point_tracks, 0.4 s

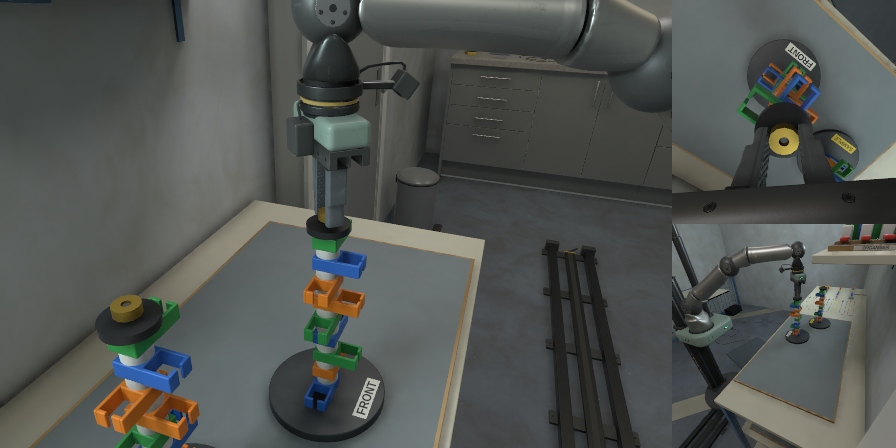R -9 -16 577, -1 89 46, 39 43 -81, 25. Base. Camera 566, 2 -89 -46
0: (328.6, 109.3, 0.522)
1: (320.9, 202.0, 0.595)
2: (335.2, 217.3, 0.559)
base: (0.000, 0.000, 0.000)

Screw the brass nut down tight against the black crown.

0: (328.6, 109.3, 0.522)
1: (319.5, 200.4, 0.599)
2: (336.8, 219.1, 0.555)
